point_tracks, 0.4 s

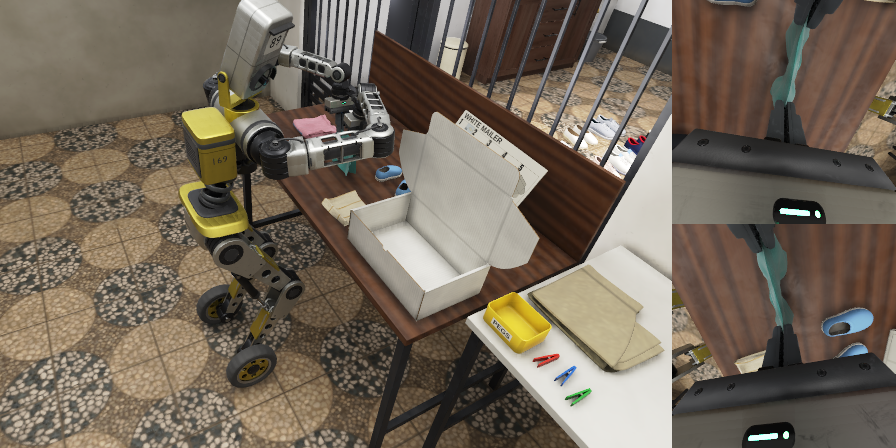R 68 -299 1739, -16 66 73, 87 -27 43, 2. L 16 -361 1807, -1 84 53, -87 26 -43, 3. Base. Camera 1824, 8 -76 -64
0: (360.2, 113.7, 1.651)
1: (351.1, 141.6, 1.734)
2: (356.3, 140.4, 1.744)
10: (339.7, 96.4, 1.743)
11: (336.7, 128.2, 1.802)
12: (341.9, 127.2, 1.812)
base: (0.000, 0.000, 0.000)

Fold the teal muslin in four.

0: (365.9, 114.7, 1.667)
1: (356.9, 142.1, 1.751)
2: (361.5, 141.1, 1.759)
10: (345.2, 97.5, 1.759)
11: (342.5, 128.9, 1.819)
12: (346.9, 127.9, 1.828)
